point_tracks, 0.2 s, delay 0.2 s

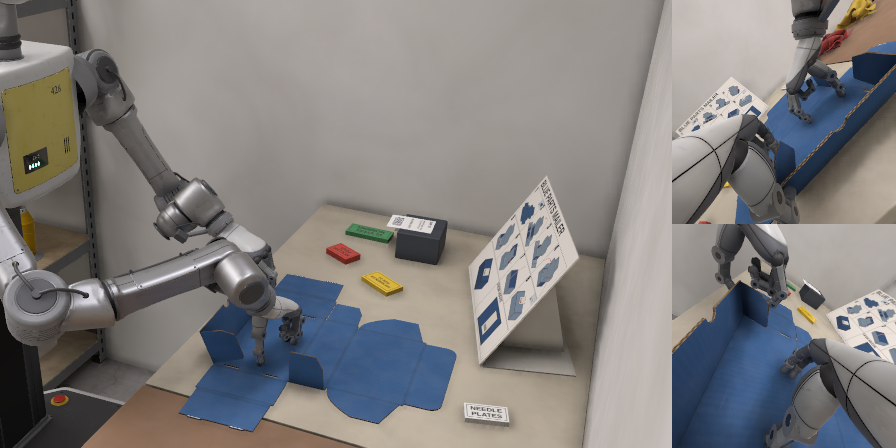R -122 247 1570, -4 90 42, 61 -32 73, 79, tips 11 3 134, 26 99 136, 6 98 135, -11 44 68. L -173 142 1700, 17 88 44, -88 -6 47, 29, tips 14 -19 123, 16 -81 124, 7 -47 80, -11 -44 72. Base. Camera 1696, 5 -90 -43
0: (274.4, 294.5, 1.519)
1: (257.2, 357.2, 1.534)
2: (290.0, 335.9, 1.607)
3: (0.011, 0.003, 0.134)
4: (0.026, 0.099, 0.136)
5: (0.006, 0.098, 0.135)
6: (-0.011, 0.044, 0.068)
10: (242.9, 240.0, 1.647)
11: (245.9, 287.3, 1.711)
12: (264.7, 289.5, 1.688)
13: (0.014, -0.019, 0.123)
14: (0.016, -0.081, 0.124)
15: (0.007, -0.047, 0.080)
16: (-0.011, -0.044, 0.072)
base: (0.000, 0.000, 0.000)

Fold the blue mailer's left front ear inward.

0: (273.6, 303.0, 1.525)
1: (259.8, 362.5, 1.548)
2: (284.6, 346.2, 1.604)
3: (0.011, 0.015, 0.135)
4: (0.025, 0.094, 0.136)
5: (0.006, 0.094, 0.136)
6: (-0.011, 0.045, 0.063)
10: (243.1, 242.8, 1.634)
11: (246.4, 289.6, 1.699)
12: (263.2, 291.7, 1.681)
13: (0.014, -0.023, 0.125)
14: (0.018, -0.071, 0.122)
15: (0.007, -0.047, 0.079)
16: (-0.011, -0.044, 0.071)
